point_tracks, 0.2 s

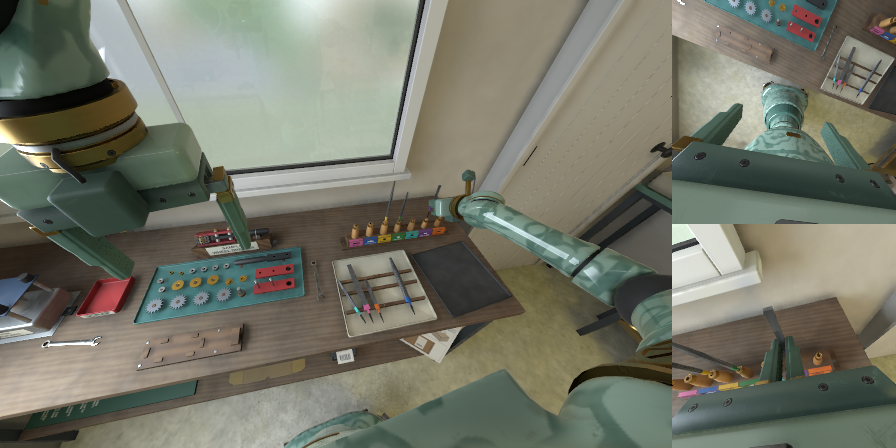R 325 -69 738, -14 -17 97, 98 -13 12, 6. L -162 28 240, 1 68 73, 95 -23 21, 110. Base. Camera 1350, 0 -69 -73
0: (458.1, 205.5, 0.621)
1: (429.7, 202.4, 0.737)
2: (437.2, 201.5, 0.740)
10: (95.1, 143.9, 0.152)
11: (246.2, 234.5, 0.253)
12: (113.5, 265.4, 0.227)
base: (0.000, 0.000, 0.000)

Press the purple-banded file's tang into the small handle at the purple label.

0: (456.6, 209.0, 0.629)
1: (429.7, 205.0, 0.744)
2: (435.3, 204.3, 0.747)
10: (94.9, 144.0, 0.152)
11: (246.2, 234.5, 0.253)
12: (113.4, 265.5, 0.227)
